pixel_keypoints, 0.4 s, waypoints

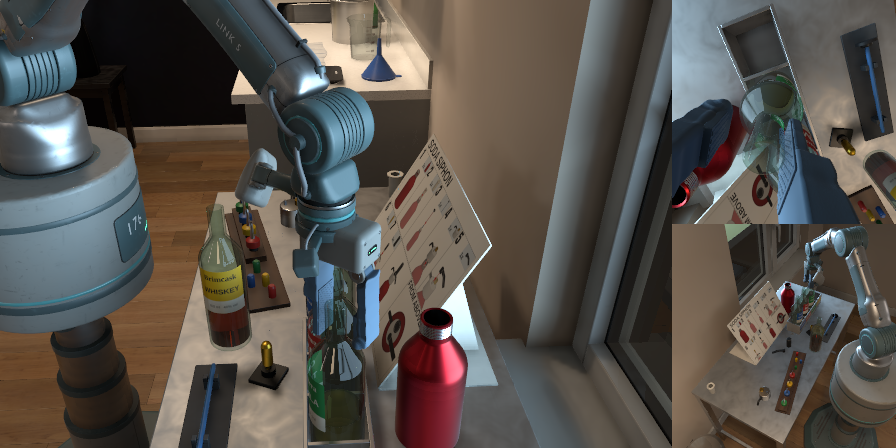R -11 120 743, -1 87 49, -83 -28 48, 45. Base. Camera 707, -1 -87 -50

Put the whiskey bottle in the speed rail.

R486511497509650498466623498 B500500500
